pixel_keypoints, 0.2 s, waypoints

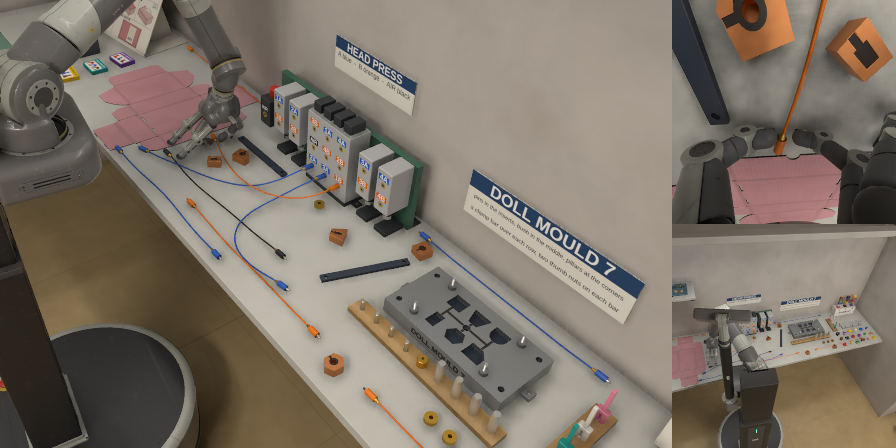R -354 -242 1917, -24 64 73, -80 29 -52, 18, tips 0 -21 156, 30 125 157, 0 20 160, -30 125 157. Base. Camera 1107, 6 -75 -66

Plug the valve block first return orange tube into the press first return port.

R384330501383375499375378502t500503502i500500500m500495500r500500500 B500500500
